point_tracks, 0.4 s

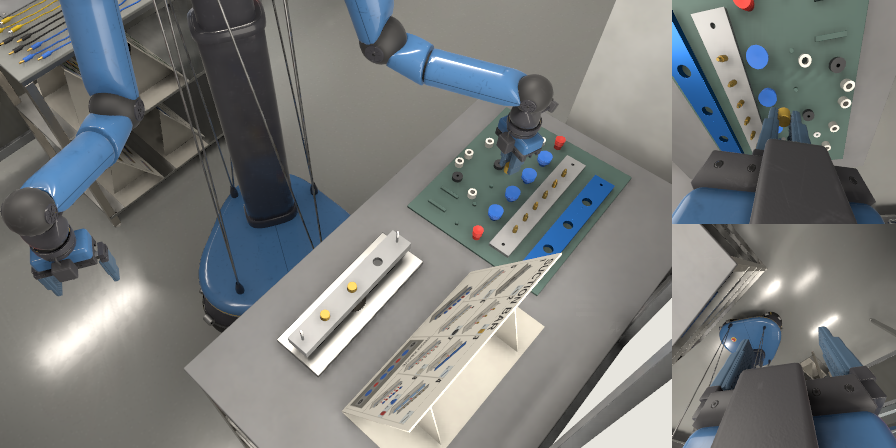R -461 102 1115, 4 54 84, -96 25 -11, 94. L 395 -135 1372, 4 54 84, -47 -73 49, 18. Base. Camera 1207, -4 -54 -84
0: (57.3, 245.1, 1.014)
1: (116.0, 270.3, 1.121)
2: (53.7, 286.4, 1.108)
10: (520.7, 128.0, 1.271)
11: (504.1, 157.6, 1.381)
12: (514.4, 169.1, 1.363)
base: (0.000, 0.000, 0.000)

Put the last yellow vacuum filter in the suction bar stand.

0: (57.3, 245.0, 1.014)
1: (116.1, 270.2, 1.121)
2: (53.8, 286.4, 1.108)
10: (507.0, 145.1, 1.246)
11: (492.0, 175.5, 1.354)
12: (500.6, 184.5, 1.339)
